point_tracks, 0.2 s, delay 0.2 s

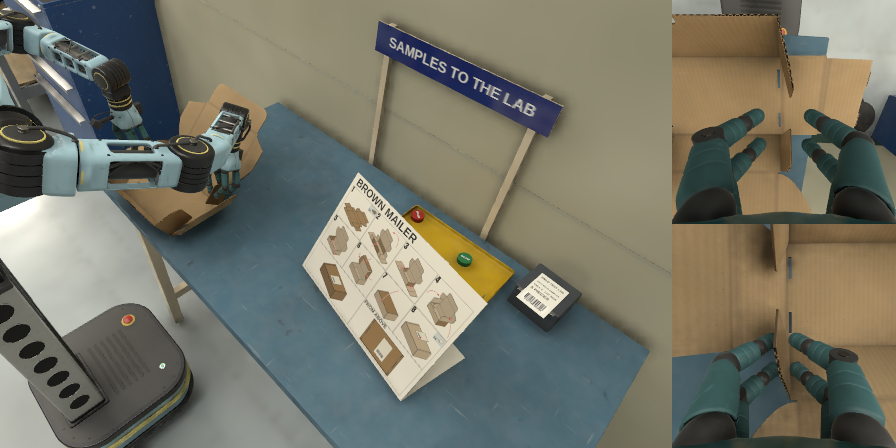R -331 -95 1272, -30 82 49, -74 -52 42, 9, tips 18 -13 131, 19 13 131, -19 14 131, -19 -12 131. L -581 -226 1296, -6 68 73, -73 -53 43, 40, tips 18 28 131, 19 -28 131, -19 -28 131, -19 28 131. Base. Camera 956, 6 -68 -73
0: (226.0, 151.4, 1.214)
1: (221.6, 192.0, 1.266)
2: (215.1, 186.9, 1.278)
3: (0.018, -0.013, 0.131)
4: (0.019, 0.013, 0.131)
5: (-0.019, 0.014, 0.131)
6: (-0.019, -0.012, 0.131)
10: (122.0, 108.8, 1.208)
11: (128.4, 140.1, 1.309)
12: (139.7, 149.5, 1.283)
13: (0.018, 0.028, 0.131)
14: (0.019, -0.028, 0.131)
15: (-0.019, -0.028, 0.131)
16: (-0.019, 0.028, 0.131)
base: (0.000, 0.000, 0.000)

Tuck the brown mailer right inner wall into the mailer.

0: (224.8, 150.7, 1.215)
1: (219.7, 190.4, 1.269)
2: (215.2, 187.0, 1.278)
3: (0.018, -0.006, 0.131)
4: (0.019, 0.005, 0.130)
5: (-0.019, 0.007, 0.130)
6: (-0.019, -0.004, 0.130)
10: (122.0, 108.9, 1.208)
11: (128.4, 140.1, 1.309)
12: (139.7, 149.6, 1.283)
